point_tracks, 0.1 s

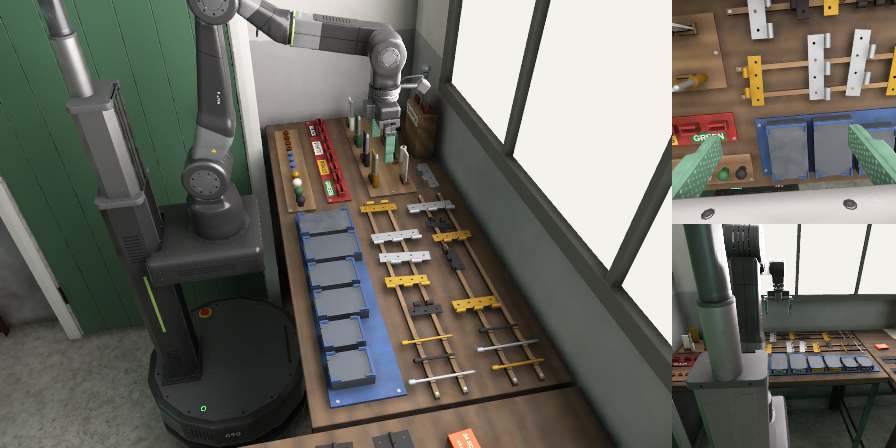R 109 -190 1217, 1 77 64, 18 63 -76, 110. Base. Camera 881, -2 -77 -64
0: (383.1, 96.5, 1.139)
1: (374.3, 129.7, 1.266)
2: (387.8, 157.7, 1.167)
base: (0.000, 0.000, 0.000)

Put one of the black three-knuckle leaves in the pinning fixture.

0: (382.8, 98.4, 1.142)
1: (374.1, 131.3, 1.269)
2: (387.6, 159.4, 1.170)
